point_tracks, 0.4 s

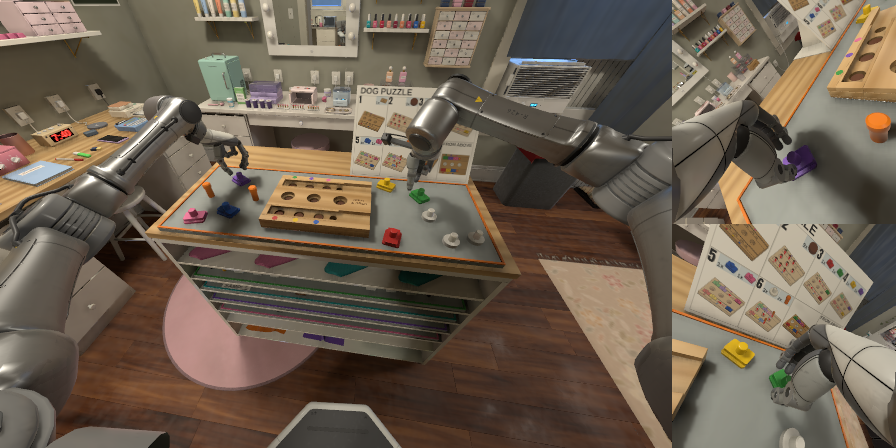R 226 -128 667, 1 69 73, 46 -65 61, 30, tips 15 27 134, 26 74 136, 7 74 136, -11 44 71. L -337 -189 758, 2 69 72, -64 56 -52, 31, tips 15 -27 134, 26 -74 135, 6 -74 135, -11 -43 72. Camera 1324, 0 -71 -70
0: (421.7, 141.8, 0.580)
1: (408.6, 184.7, 0.652)
2: (412.9, 175.7, 0.683)
3: (0.015, 0.027, 0.134)
4: (0.026, 0.074, 0.136)
5: (0.007, 0.074, 0.136)
6: (-0.011, 0.044, 0.071)
10: (221.7, 132.3, 0.671)
11: (228.7, 170.5, 0.744)
12: (241.9, 164.0, 0.771)
13: (0.015, -0.027, 0.134)
14: (0.026, -0.074, 0.135)
15: (0.006, -0.074, 0.135)
16: (-0.011, -0.043, 0.072)

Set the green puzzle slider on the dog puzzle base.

0: (435.5, 144.5, 0.600)
1: (420.8, 185.7, 0.673)
2: (425.9, 177.3, 0.702)
6: (-0.011, 0.044, 0.070)
10: (221.6, 132.1, 0.671)
11: (228.7, 170.3, 0.744)
12: (241.9, 163.8, 0.770)
14: (0.025, -0.074, 0.136)
15: (0.007, -0.075, 0.135)
